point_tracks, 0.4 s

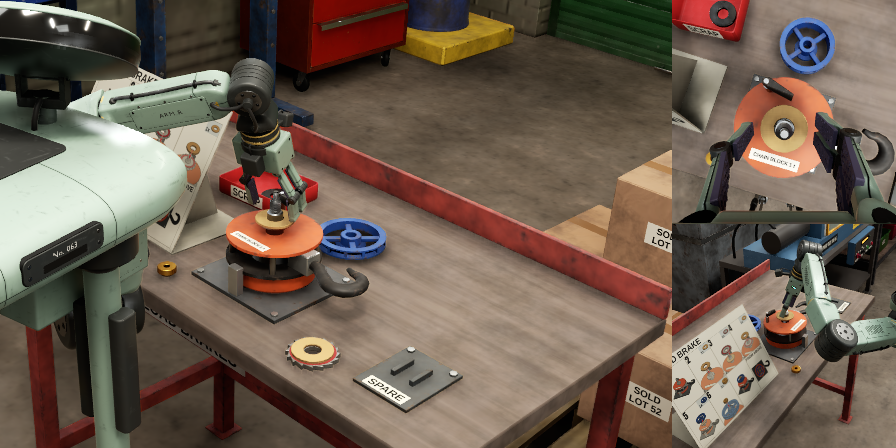R -104 -39 1909, 11 70 70, 88 26 -40, 76. Base. Camera 1009, 5 -89 -46
0: (262.6, 147.4, 1.824)
1: (249.7, 193.4, 1.928)
2: (298.1, 207.3, 1.890)
base: (0.000, 0.000, 0.000)

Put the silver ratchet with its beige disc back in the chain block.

0: (270.3, 127.3, 1.779)
1: (249.6, 175.2, 1.884)
2: (310.5, 193.0, 1.837)
